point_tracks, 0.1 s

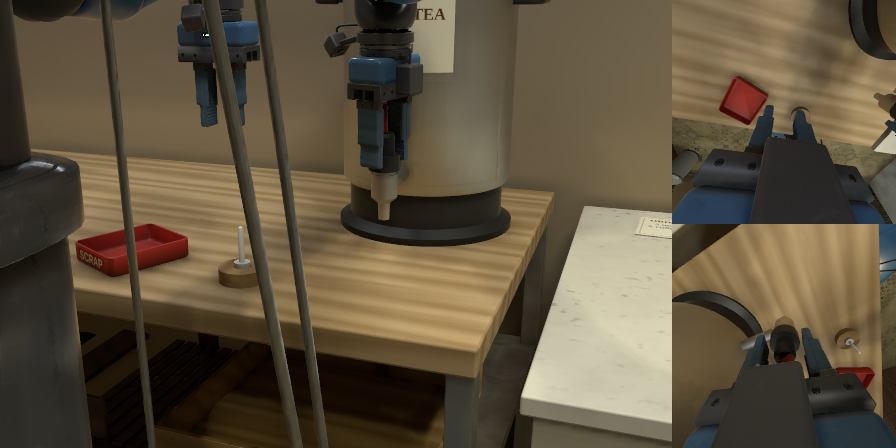R 62 -89 1000, 1 95 30, -59 25 -77, 49. L -150 -142 1043, 1 96 29, 93 9 -35, 30. Base. Camera 357, -1 -96 -30
0: (384.4, 56.9, 0.964)
1: (398.1, 148.1, 1.026)
2: (368.5, 158.0, 0.973)
10: (216.4, 22.9, 1.008)
11: (238.6, 117.1, 1.034)
12: (205.1, 115.4, 1.051)
base: (0.000, 0.000, 0.000)

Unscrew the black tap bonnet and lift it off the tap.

0: (384.4, 57.2, 0.964)
1: (389.9, 151.1, 1.011)
2: (377.4, 155.3, 0.989)
10: (216.5, 22.9, 1.008)
11: (238.6, 117.1, 1.034)
12: (205.2, 115.4, 1.051)
